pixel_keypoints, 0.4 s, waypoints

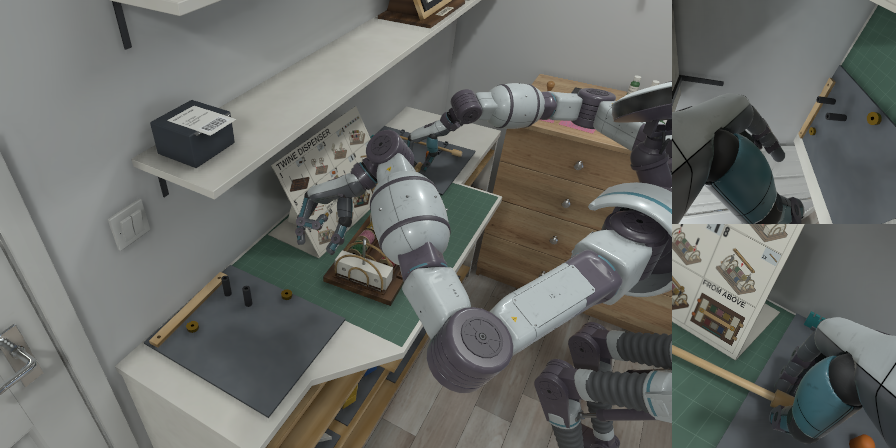R 281 -199 1799, -7 87 49, -89 -27 35, 16, tips 21 40 153, 29 76 154, 6 76 154. L -43 39 1185, -27 96 0, 91 26 -32, 33, tips 21 -21 153, 21 -94 154, 9 -55 92. Base. Camera 1034, -1 -78 -63

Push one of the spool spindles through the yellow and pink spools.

R583366490582417493576415490t500517495i500488496m501494497 L494447500489528501470519500t499499500i500500500m500500500 B500500500
